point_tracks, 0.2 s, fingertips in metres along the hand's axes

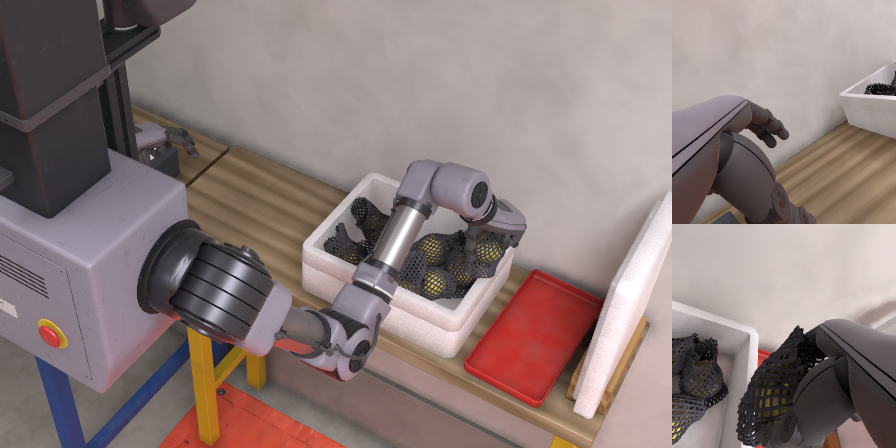R 272 40 1680, -3 73 69, 83 -36 42, 56, tips 14 9 124, 24 81 125, 5 79 125, -12 43 56, -28 40 50. L -313 -106 1820, 43 57 70, -65 73 -19, 82, tips 15 2 124, 25 -95 126, 5 -95 125, -11 -40 66, -27 -38 59. Base. Camera 1376, 3 -73 -69
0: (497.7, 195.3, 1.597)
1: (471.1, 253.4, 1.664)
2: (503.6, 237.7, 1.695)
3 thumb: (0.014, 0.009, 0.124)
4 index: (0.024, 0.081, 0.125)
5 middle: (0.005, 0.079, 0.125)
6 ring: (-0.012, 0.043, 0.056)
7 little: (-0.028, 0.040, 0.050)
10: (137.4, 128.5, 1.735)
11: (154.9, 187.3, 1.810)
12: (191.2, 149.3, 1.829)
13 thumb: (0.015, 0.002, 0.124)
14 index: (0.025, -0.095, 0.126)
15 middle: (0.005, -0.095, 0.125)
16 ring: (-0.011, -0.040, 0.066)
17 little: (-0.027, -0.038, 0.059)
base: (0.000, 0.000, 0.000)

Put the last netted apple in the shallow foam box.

0: (497.6, 195.4, 1.597)
1: (474.2, 252.0, 1.667)
2: (500.4, 239.4, 1.692)
3 thumb: (0.015, 0.026, 0.123)
4 index: (0.023, 0.074, 0.125)
5 middle: (0.005, 0.071, 0.125)
10: (137.3, 128.8, 1.735)
11: (154.8, 187.5, 1.810)
12: (191.1, 149.6, 1.829)
14 index: (0.025, -0.095, 0.125)
base: (-0.006, 0.007, 0.000)
